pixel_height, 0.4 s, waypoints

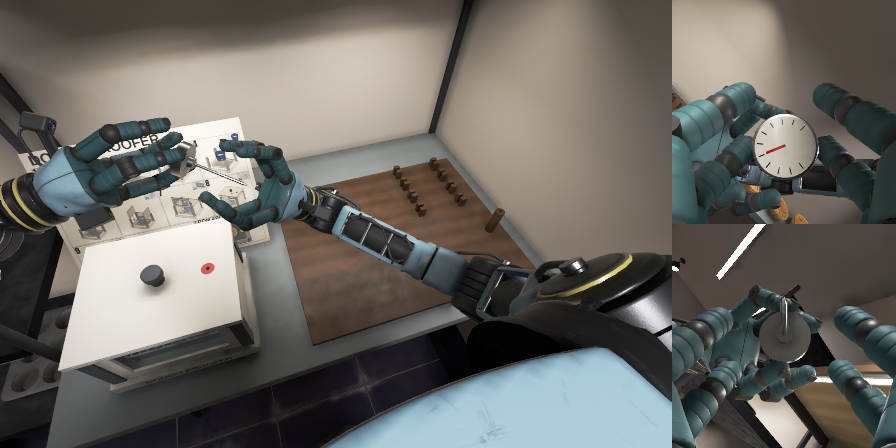R -140 281 299, -55 -75 -37, 37 -61 70, 57, tips 18 -37 131, 19 36 131, -19 36 131, -19 -36 131. L -194 238 301, 87 -12 47, 21 -78 -58, 31, tips 19 24 131, 19 -24 131, -19 -25 131, -19 27 132. Base. Head -32 52. Camera 659, 0 79 62, 100 0 0

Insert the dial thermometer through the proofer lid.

R288183340500500500501t500501500i500500499m500500500r500500500 L171147421500500500501t500500500i500500500m500518494r500478493 B500500500 E501500
